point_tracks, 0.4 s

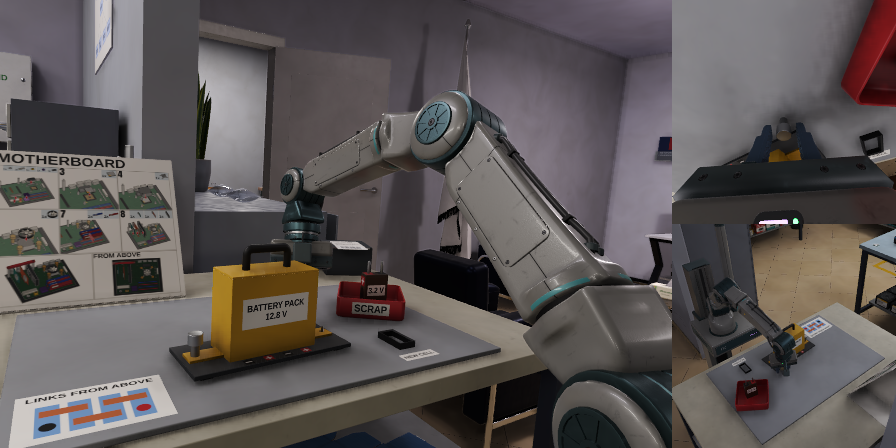R -66 152 822, -2 98 -19, 99 5 12, 34. Base. Camera 289, 6 -99 -12
0: (300.6, 241.4, 0.845)
1: (283.1, 307.2, 0.818)
2: (313.1, 307.9, 0.825)
base: (0.000, 0.000, 0.000)

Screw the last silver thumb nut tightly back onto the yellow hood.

0: (300.6, 243.8, 0.845)
1: (283.1, 309.7, 0.818)
2: (313.1, 310.4, 0.825)
